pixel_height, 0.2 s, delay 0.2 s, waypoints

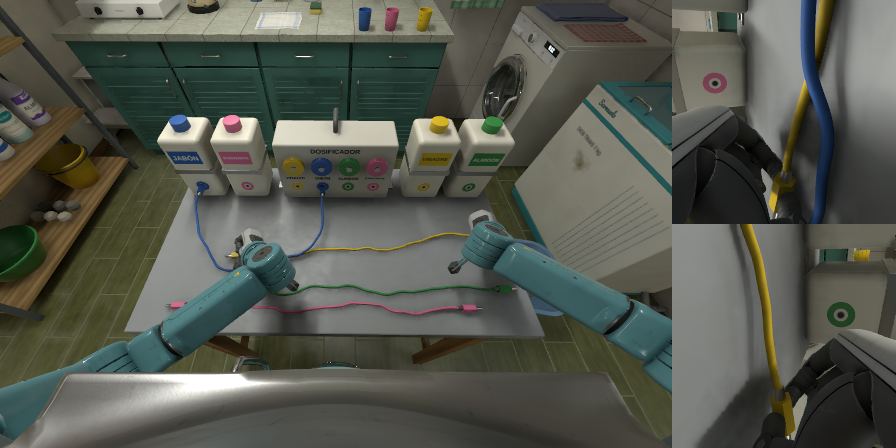R 403 563 340, 71 71 2, -3 0 100, 3, tips 22 33 106, 19 57 107, 7 45 63. L -251 577 291, -71 71 -5, 7 1 -100, 2, tips 17 -33 106, 18 -58 108, 6 -44 66. Base. Head 0 56. Camera 579, 0 83 56, 100 0 0

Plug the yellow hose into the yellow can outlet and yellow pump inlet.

R490233027500501500497t500511494i502489494m500500500 L234250018500501500498t504475483i506524482m500499497 B500500499 E503498
